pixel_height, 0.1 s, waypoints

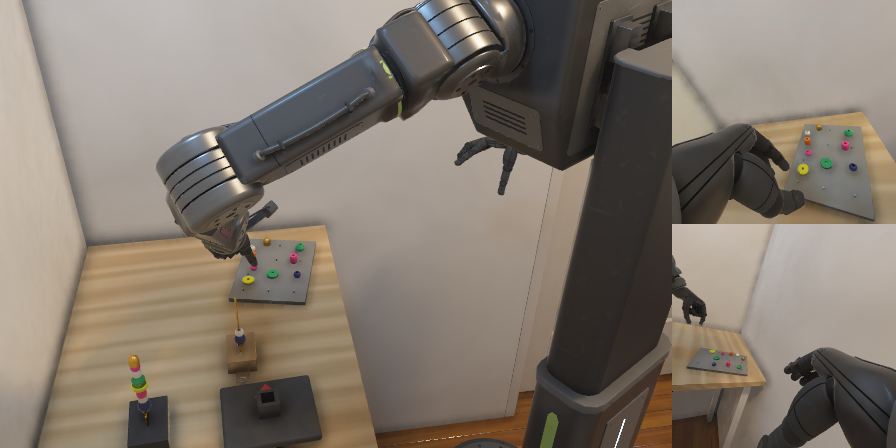R 272 676 1149, -49 86 -14, -76 -34 55, 81, tips 13 -10 103, 18 89 104, 3 90 105, -11 90 102, -24 88 86. L -166 747 991, 34 91 23, 58 -1 -82, 15, tips 13 -20 105, 12 -59 106, 6 -37 63, -9 -33 56, -18 -33 49. Base. Camera 882, 0 57 82, 100 1 0

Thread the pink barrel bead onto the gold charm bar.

R480174206499500500500t500500500 L270248088500508501499t500500500i500500500m500500500r500499499l501501501 B500500500
